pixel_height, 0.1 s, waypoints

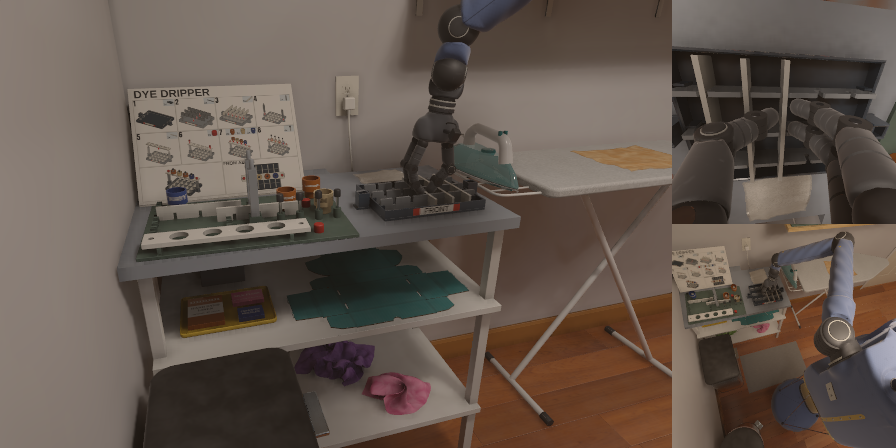R 215 349 1059, -14 99 -2, -95 -14 -28, 12, tips 0 -18 177, 15 17 178, -15 16 178. Base. Camera 402, 0 39 92, 100 0 0

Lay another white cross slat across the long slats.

R420177073500499499499t500501500i500499500m500499500 B500500500
